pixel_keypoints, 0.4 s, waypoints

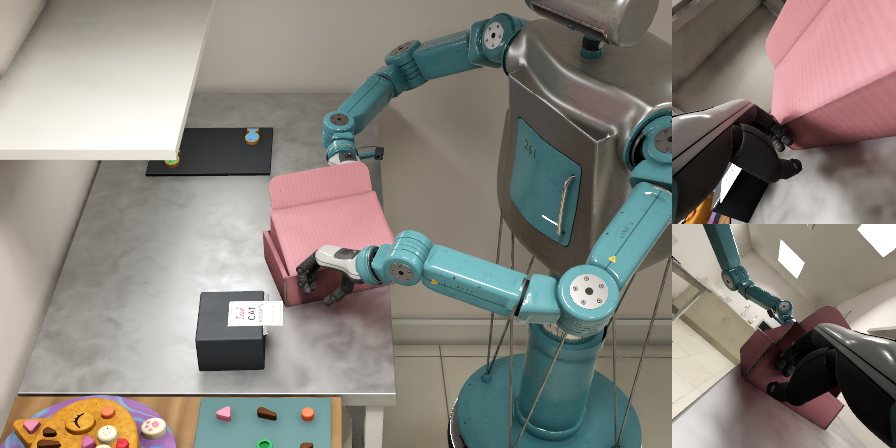R 42 -16 1831, 8 99 -13, 8 -13 -99, 20, tips 15 29 124, 21 64 125, 4 64 125. L -28 121 1639, -36 69 63, 78 59 -21, 24, tips 15 -27 124, 21 -66 126, 4 -66 125. Base. Camera 2015, 0 -80 -60

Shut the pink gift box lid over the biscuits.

R540413484538506486538502482t500499500i500500500m500500500 L489526506472612499455583505t500500500i500500499m500500500 B500500500
